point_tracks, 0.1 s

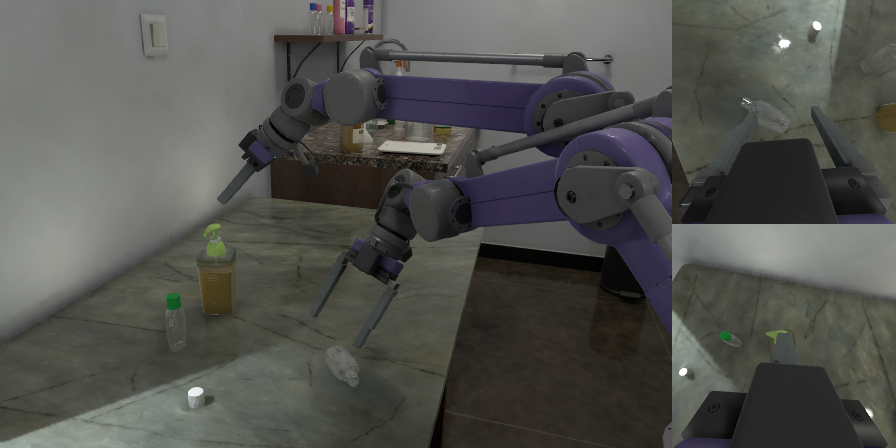R -203 -50 1004, -66 64 39, 23 -33 92, 0. L 3 162 879, -50 86 5, -77 -47 43, 80. Camera 524, 1 -94 -33
0: (264.2, 150.2, 0.957)
1: (222.3, 197.2, 0.995)
2: (226.8, 194.1, 1.013)
10: (374.2, 259.5, 0.873)
11: (313.5, 307.1, 0.901)
12: (361.2, 341.1, 0.858)

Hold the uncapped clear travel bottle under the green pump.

0: (264.2, 150.1, 0.957)
1: (222.4, 197.1, 0.995)
2: (226.9, 194.0, 1.013)
10: (370.6, 259.3, 0.860)
11: (312.1, 309.4, 0.892)
12: (363.5, 341.5, 0.859)
